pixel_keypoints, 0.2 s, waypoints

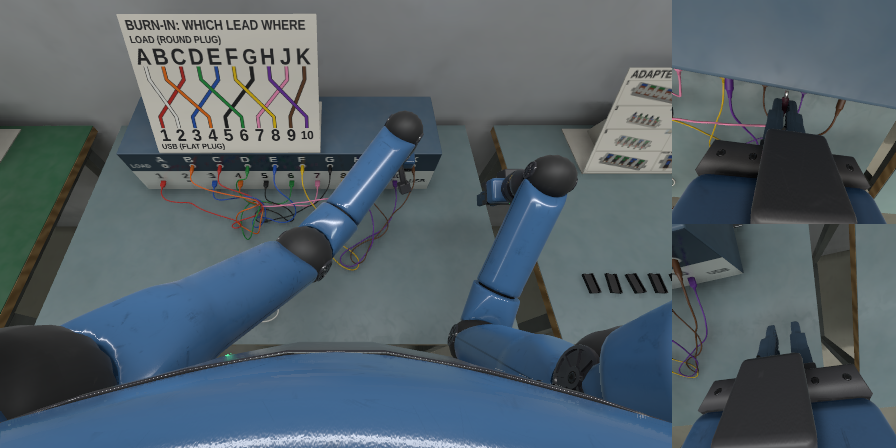R 367 -58 758, 0 10 100, 100 0 0, 21. L 134 -132 839, 0 24 97, 100 -1 0, 8. Base. Head 0 62. Camera 803, 0 -47 -88

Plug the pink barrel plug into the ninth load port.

L557393504553423503545423503 B500500500 E499500
